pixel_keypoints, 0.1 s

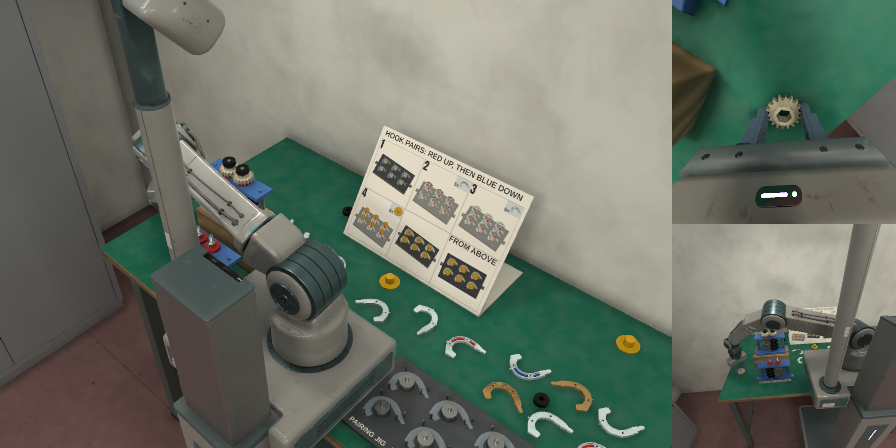R -421 -7 1744, 1 75 66, -100 -1 1, 43. Base. Camera 1971, -1 -75 -66

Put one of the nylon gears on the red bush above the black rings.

R334442500352496500332495500 B500500500
